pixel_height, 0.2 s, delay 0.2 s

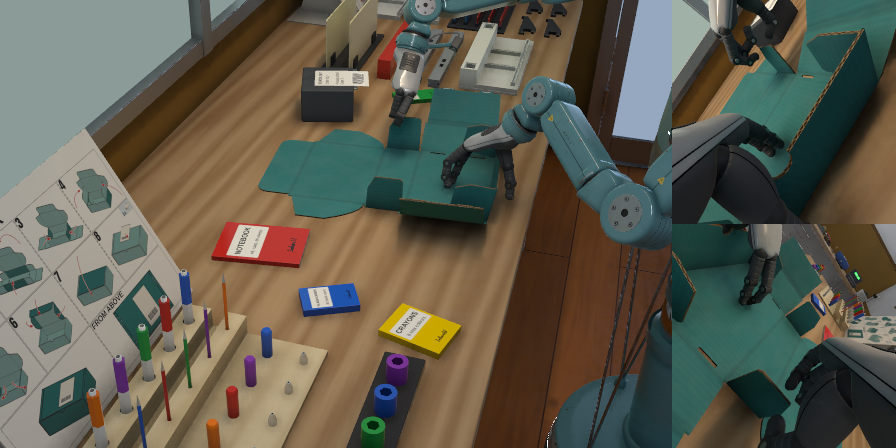R 131 819 1619, -18 98 4, -21 0 -98, 20, tips 17 22 106, 17 71 107, 6 44 74. L 274 861 1437, -3 99 -11, 88 -3 -47, 96, tips 15 9 123, 22 -106 124, 4 -107 125. Base. Camera 879, 0 55 84, 100 -1 0

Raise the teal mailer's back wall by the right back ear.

R393129040500500500499t500500500i500500500m500500500 L481195000496500491499t500499499i500500500m503502502 B500500500
